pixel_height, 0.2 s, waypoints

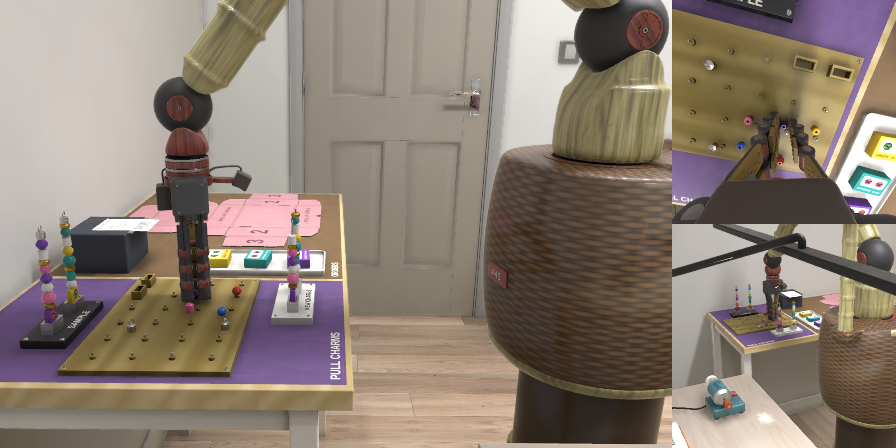R -217 346 860, 1 100 0, -27 0 96, 14. Base. Camera 368, 0 27 96, 100 -1 0

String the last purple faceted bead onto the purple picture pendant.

R194283026500500500495 B500500500
